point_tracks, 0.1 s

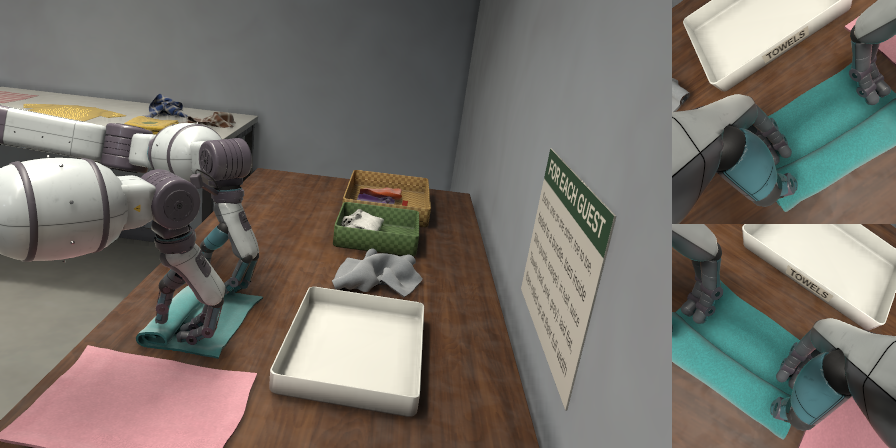R -286 175 1123, -53 74 41, 84 52 16, 26, tips 21 35 153, 30 81 156, 6 81 154. L -255 117 1292, -55 79 27, -81 -58 5, 26, tips 21 -35 153, 30 -81 155, 6 -81 154. Base. Camera 1402, 9 -94 -33
0: (204.9, 273.5, 1.073)
1: (163.2, 314.4, 1.119)
2: (186.0, 327.3, 1.126)
3: (0.021, 0.035, 0.153)
4: (0.030, 0.081, 0.156)
5: (0.006, 0.081, 0.154)
10: (241.0, 234.3, 1.260)
11: (202.0, 273.5, 1.293)
12: (220.0, 286.7, 1.291)
13: (0.021, -0.035, 0.153)
14: (0.030, -0.081, 0.155)
15: (0.006, -0.081, 0.154)
base: (0.000, 0.000, 0.000)

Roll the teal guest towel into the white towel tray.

0: (201.8, 270.6, 1.073)
1: (163.9, 315.2, 1.120)
2: (189.7, 327.7, 1.126)
3: (0.021, 0.033, 0.153)
4: (0.030, 0.084, 0.155)
5: (0.006, 0.083, 0.155)
10: (238.2, 232.1, 1.258)
11: (202.1, 274.1, 1.293)
12: (223.2, 287.1, 1.290)
13: (0.021, -0.032, 0.153)
14: (0.030, -0.085, 0.155)
15: (0.006, -0.083, 0.154)
